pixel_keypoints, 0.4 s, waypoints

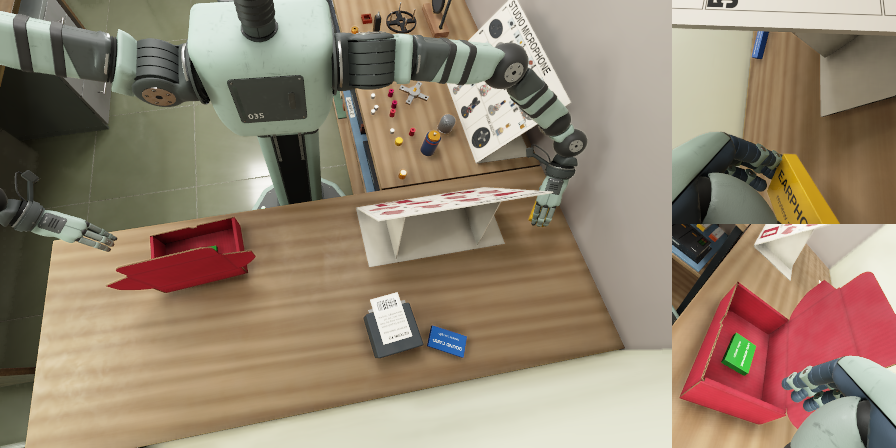R -579 28 795, -1 36 93, 97 22 -7, 81, tips 13 -8 104, 18 87 105, 3 87 105, -11 87 102. L 589 -42 962, 29 50 82, 46 -82 33, 81, tips 12 10 103, 17 -86 105, 4 -85 106, -11 -82 102. Base. Camera 1754, 2 -36 -93

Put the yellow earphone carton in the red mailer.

R216484486t500500501i500500500m500500500r500500500 L714437487708456486700493490t501488502i500504501m500503499r500499500 B500500499
